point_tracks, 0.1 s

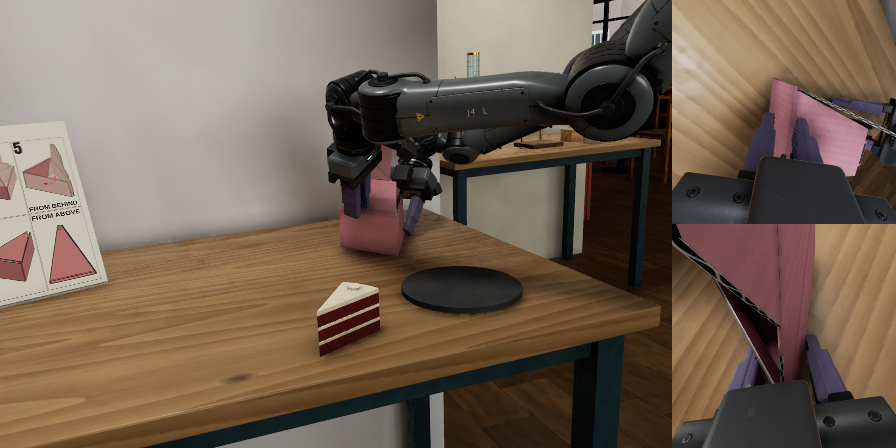R 118 5 1125, -31 89 -33, -84 -9 54, 45. L 36 -33 1000, 5 75 66, 52 -58 63, 21. Base. Camera 306, -6 -97 -24
0: (411.1, 172.5, 1.164)
1: (410.1, 226.8, 1.107)
2: (380.6, 223.9, 1.142)
10: (354.2, 146.5, 0.921)
11: (361.6, 197.8, 1.013)
12: (349.9, 210.9, 0.987)
base: (0.000, 0.000, 0.000)

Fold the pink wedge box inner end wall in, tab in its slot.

0: (411.0, 173.0, 1.163)
1: (413.5, 227.8, 1.102)
2: (377.2, 224.2, 1.146)
10: (355.3, 148.0, 0.927)
11: (363.3, 197.9, 1.021)
12: (350.3, 212.7, 0.992)
